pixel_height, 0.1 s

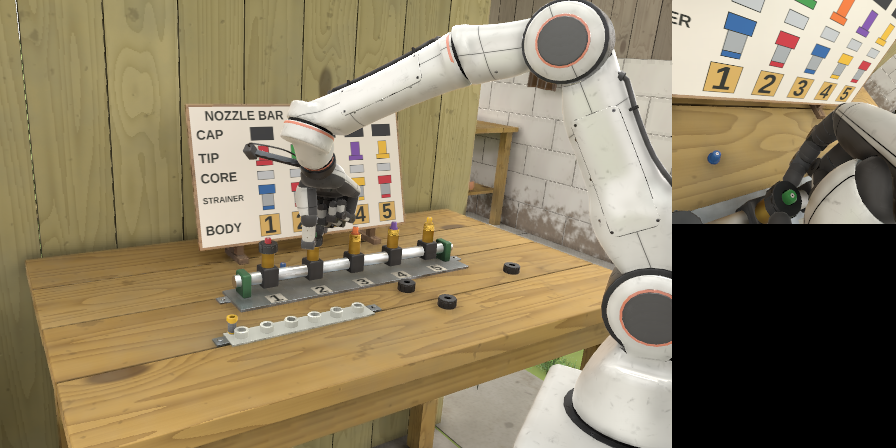R -22 379 1111, 0 100 3, 26 -3 97, 15, tips 23 41 154, 25 91 156, 9 64 89, -15 61 79, -31 59 73. Base. Camera 467, 1 29 96, 100 -5 0

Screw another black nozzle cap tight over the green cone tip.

R313244088499545499485t501507497i501493497m500500500r500500499l501500500 B500500500
